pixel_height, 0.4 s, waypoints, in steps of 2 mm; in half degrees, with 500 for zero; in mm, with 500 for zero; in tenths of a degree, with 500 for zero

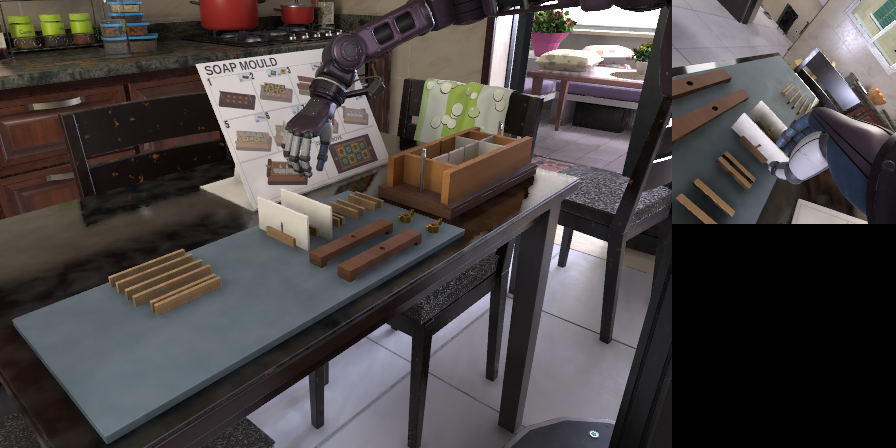R -41 291 865, -2 100 1, -61 0 -79, 20, tips 12 23 104, 17 56 105, 3 56 105, -10 56 102, -23 58 92. Base. Camera 1166, 0 42 91, 100 1 0

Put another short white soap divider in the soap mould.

R296180429501501500499t500500500i500500500m500500500r500500500l500500500 B500500500
